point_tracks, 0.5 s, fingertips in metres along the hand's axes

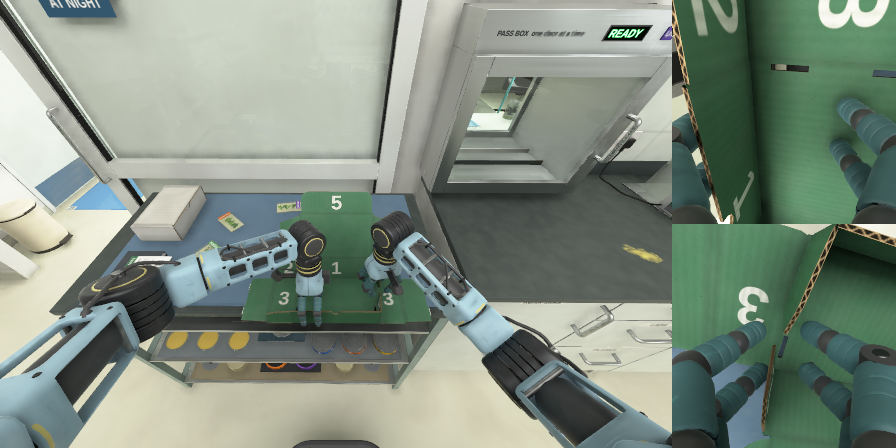R 113 166 670, -2 69 73, -97 17 -19, 24, tips 19 -20 131, 19 20 131, -19 19 131, -19 -20 131. L -63 218 656, 0 84 55, 0 -55 84, 76, tips 19 46 131, 19 -46 131, -19 -46 131, -19 46 131. Base. Head 0 45. Camera 1529, 0 -71 -70
0: (383.5, 258.2, 0.583)
1: (384.1, 282.3, 0.675)
2: (368.9, 285.8, 0.666)
3 thumb: (0.019, -0.020, 0.131)
4 index: (0.019, 0.020, 0.131)
5 middle: (-0.019, 0.019, 0.131)
6 ring: (-0.019, -0.020, 0.131)
10: (308.5, 272.1, 0.590)
11: (312.6, 291.0, 0.696)
12: (309.7, 320.9, 0.616)
13 thumb: (0.019, 0.046, 0.131)
14 index: (0.019, -0.046, 0.131)
15 middle: (-0.019, -0.046, 0.131)
16 ring: (-0.019, 0.046, 0.131)
base: (0.000, 0.000, 0.000)
head: (0.000, 0.784)

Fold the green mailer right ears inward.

0: (379.3, 263.4, 0.583)
1: (378.9, 286.9, 0.674)
2: (367.3, 288.5, 0.670)
3 thumb: (0.019, -0.014, 0.131)
4 index: (0.019, 0.014, 0.131)
5 middle: (-0.019, 0.013, 0.131)
10: (308.7, 273.6, 0.605)
11: (312.4, 293.3, 0.710)
12: (309.2, 323.8, 0.621)
13 thumb: (0.019, 0.054, 0.131)
14 index: (0.019, -0.045, 0.132)
15 middle: (-0.019, -0.044, 0.131)
16 ring: (-0.019, 0.059, 0.131)
head: (0.000, 0.783)
